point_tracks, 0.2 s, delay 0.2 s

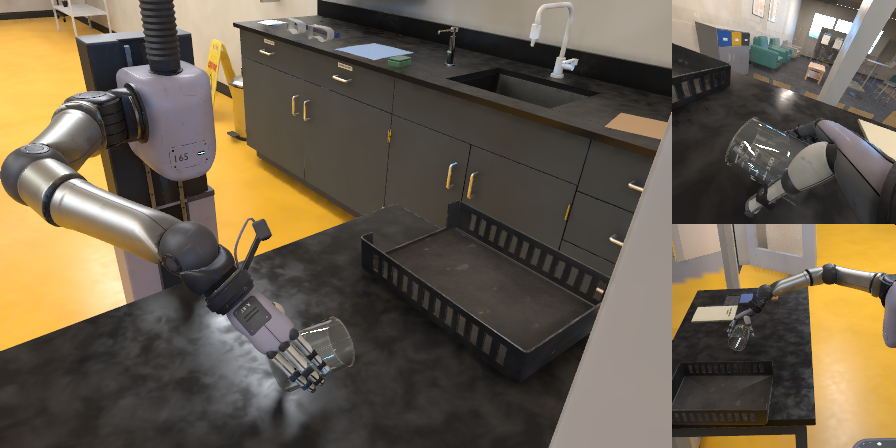R -43 168 689, 44 58 68, 54 44 -72, 81, tips 13 -11 103, 17 88 105, 3 90 105, -10 90 102. Camera 533, 3 -86 -50
0: (253.6, 306.1, 0.606)
1: (285.0, 326.4, 0.725)
2: (322.2, 372.8, 0.652)
3: (0.013, -0.011, 0.103)
4: (0.017, 0.088, 0.105)
5: (0.003, 0.090, 0.105)
6: (-0.010, 0.090, 0.102)

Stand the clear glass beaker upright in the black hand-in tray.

0: (290.1, 282.6, 0.620)
1: (289.2, 326.3, 0.726)
2: (326.2, 372.6, 0.653)
4: (0.017, 0.089, 0.104)
